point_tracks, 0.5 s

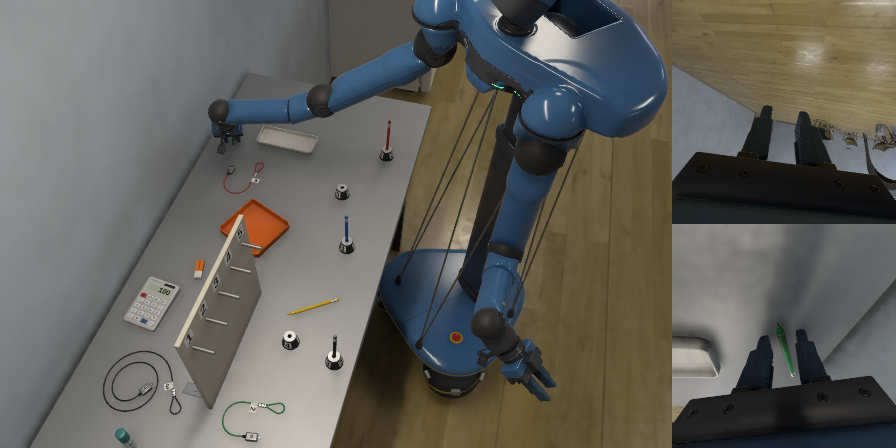R -351 -293 2048, -1 20 98, -100 6 -2, 30. L 493 389 1419, 66 72 20, 54 -64 54, 30. Base. Camera 1476, -2 -60 -80
0: (225.3, 123.9, 1.930)
1: (238.8, 136.3, 2.048)
2: (224.0, 137.2, 2.047)
10: (514.0, 353.9, 1.395)
11: (548.3, 380.2, 1.433)
12: (540.9, 397.0, 1.406)
base: (0.000, 0.000, 0.000)

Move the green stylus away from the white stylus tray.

0: (225.4, 123.9, 1.931)
1: (234.4, 136.6, 2.048)
2: (228.5, 137.0, 2.048)
10: (514.0, 353.8, 1.395)
11: (548.3, 380.1, 1.433)
12: (540.9, 396.9, 1.406)
